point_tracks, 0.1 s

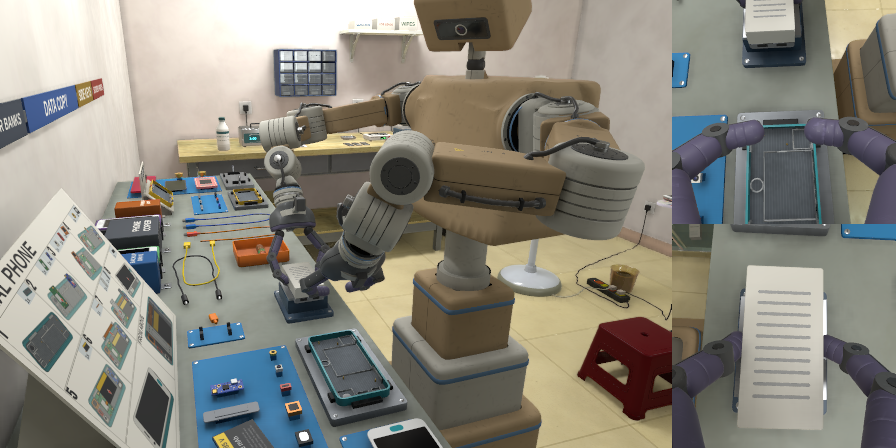R -68 102 935, 18 95 -25, -95 10 -30, 48, tips 0 -34 145, 0 31 146. L 0 108 767, -21 50 84, 95 -10 30, 26, tips 0 22 130, 0 -21 131. Base. Camera 460, 0 -95 -32
0: (290.8, 216.9, 0.965)
1: (316.9, 272.6, 0.945)
2: (283.2, 277.1, 0.925)
3: (0.000, -0.034, 0.145)
4: (0.000, 0.031, 0.146)
10: (353.3, 257.8, 0.666)
11: (348.6, 288.3, 0.774)
12: (321.4, 292.4, 0.760)
13: (0.000, 0.022, 0.130)
14: (0.000, -0.021, 0.131)
base: (0.000, 0.000, 0.000)

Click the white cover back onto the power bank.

0: (291.4, 221.8, 0.969)
1: (313.7, 277.9, 0.947)
2: (287.4, 281.4, 0.931)
3: (0.000, 0.010, 0.125)
4: (0.000, -0.027, 0.110)
10: (353.5, 257.5, 0.667)
11: (348.8, 288.0, 0.774)
12: (321.5, 292.1, 0.761)
14: (0.000, -0.022, 0.131)
